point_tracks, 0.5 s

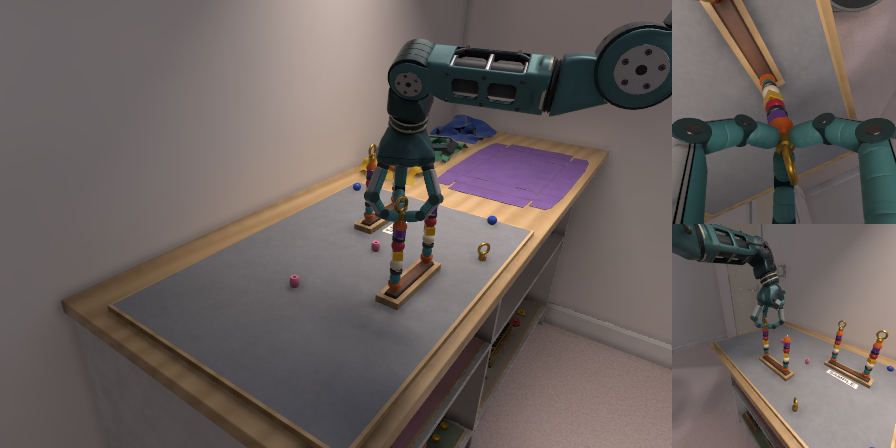R 106 -5 789, -3 97 23, -5 23 -97, 11, tips 0 -13 135, 12 7 136, -13 7 136. Base. Camera 510, 2 -90 -44
0: (404.6, 146.2, 0.762)
1: (398.8, 218.0, 0.805)
2: (400.4, 222.3, 0.774)
3: (0.000, -0.013, 0.135)
4: (0.012, 0.007, 0.136)
5: (-0.013, 0.007, 0.136)
base: (0.000, 0.000, 0.000)

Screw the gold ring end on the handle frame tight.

0: (419.5, 149.4, 0.748)
1: (403.2, 220.1, 0.794)
2: (393.0, 219.4, 0.786)
3: (0.000, -0.008, 0.132)
4: (0.003, 0.002, 0.130)
5: (-0.004, 0.002, 0.130)
